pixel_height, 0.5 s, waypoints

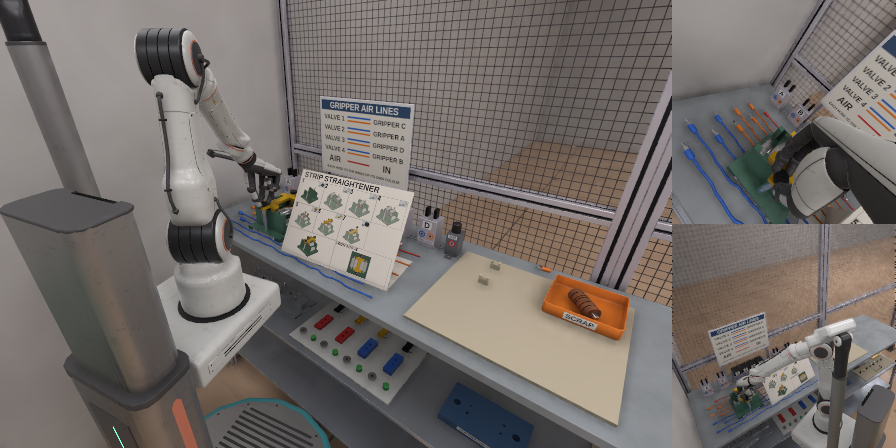R -286 501 1176, 0 100 -1, 41 1 91, 15, tips 18 46 176, 36 78 177, 8 86 177, -15 61 79, -31 59 72. Base. Camera 640, -1 45 89, 100 2 0

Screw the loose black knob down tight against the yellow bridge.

R262200140500575499486t513545480i494480491m500478490r500500500l501499500 B500500500
